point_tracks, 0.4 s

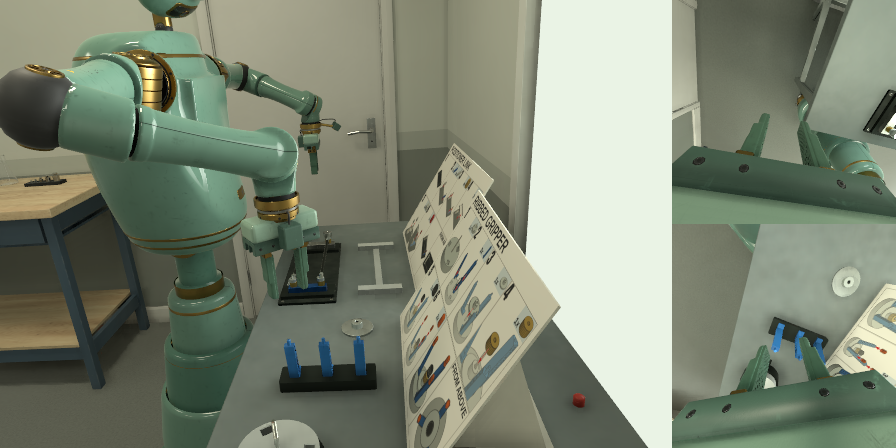R -78 99 752, 8 94 33, 84 -24 49, 42. L -71 -184 1550, 8 94 33, -1 33 -94, 40. Base. Camera 508, -8 -94 -33
0: (277.8, 214.0, 0.713)
1: (269.4, 290.2, 0.737)
2: (303.6, 278.4, 0.767)
10: (310.3, 131.9, 1.510)
11: (313.3, 170.1, 1.521)
12: (314.3, 166.1, 1.578)
base: (0.000, 0.000, 0.000)

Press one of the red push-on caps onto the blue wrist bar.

0: (278.3, 214.3, 0.713)
1: (269.9, 290.5, 0.737)
2: (304.1, 278.7, 0.767)
10: (310.5, 131.9, 1.509)
11: (313.5, 170.1, 1.521)
12: (314.5, 166.1, 1.578)
base: (0.022, 0.003, -0.241)
